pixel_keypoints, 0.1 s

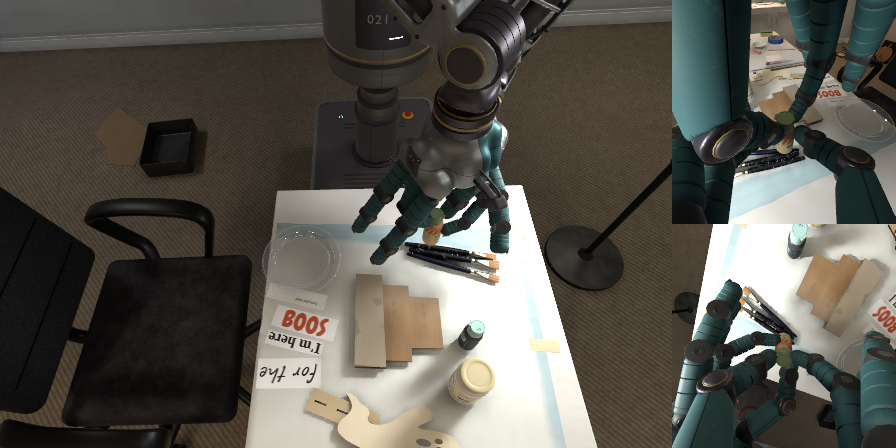R 190 -21 758, 6 53 84, -92 37 -16, 19, tips 0 -25 231, 37 140 225, 0 22 234, -37 143 223. L 199 -7 794, -33 94 3, -91 -32 27, 26, tips 0 30 231, 37 -125 232, 0 -24 232, -37 -125 232. Camera 808, -6 -53 -84

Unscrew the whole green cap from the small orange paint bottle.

R609422497603476499595488496t500519492i500503498m500471487r500497502 L619407501590488499606497504t500479492i500500500m500529488r500500500
